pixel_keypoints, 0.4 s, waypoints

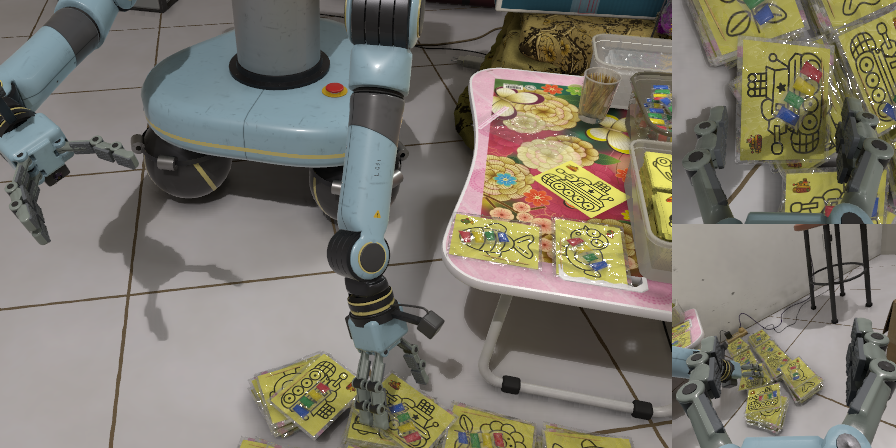R -279 -31 719, 71 51 -49, -69 62 -37, 104. L 91 255 916, 27 93 24, -66 36 -66, 93. Camera 832, 0 -76 -65

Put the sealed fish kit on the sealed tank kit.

R202386500 L541636484539783484585719486
